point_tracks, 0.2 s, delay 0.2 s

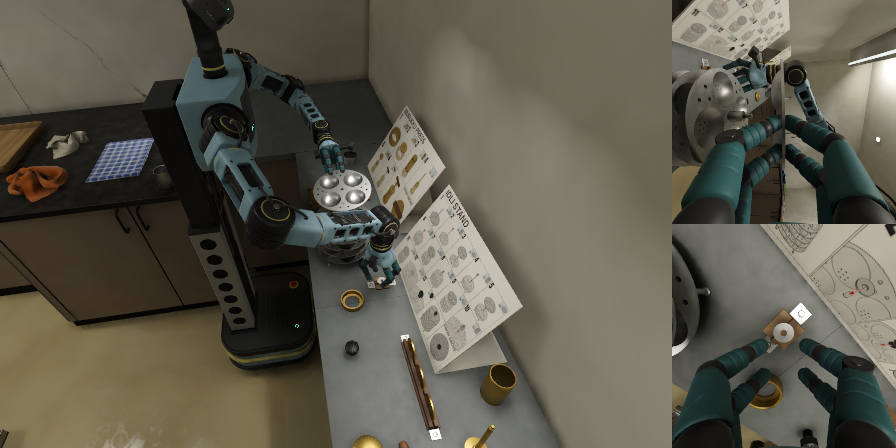R 128 155 1111, 4 72 69, 81 38 -44, 31, tips 19 -24 131, 19 24 131, -19 24 131, -19 -23 131. L 2 -161 1160, 23 71 -66, -10 -66 -74, 0, tips 18 5 130, 19 -7 130, -19 -6 131, -19 6 130. Base. Camera 945, -5 -72 -69
0: (379.9, 247.8, 1.028)
1: (370.8, 271.3, 1.122)
2: (385.8, 278.9, 1.099)
3: (0.019, -0.024, 0.131)
4: (0.019, 0.024, 0.131)
5: (-0.019, 0.024, 0.131)
6: (-0.019, -0.023, 0.131)
10: (327.2, 148.5, 1.240)
11: (335.2, 168.5, 1.153)
12: (335.8, 173.4, 1.168)
13: (0.018, 0.005, 0.130)
14: (0.019, -0.007, 0.130)
15: (-0.019, -0.006, 0.131)
16: (-0.019, 0.006, 0.130)
base: (0.000, 0.000, 0.000)

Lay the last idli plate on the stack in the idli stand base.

0: (379.9, 247.7, 1.028)
1: (370.8, 271.3, 1.122)
2: (385.8, 278.9, 1.099)
5: (-0.019, 0.023, 0.131)
10: (322.1, 163.8, 1.261)
11: (332.5, 181.9, 1.170)
12: (332.8, 186.9, 1.184)
13: (0.018, -0.020, 0.114)
14: (0.019, 0.030, 0.102)
15: (-0.019, 0.032, 0.100)
16: (-0.019, -0.029, 0.101)
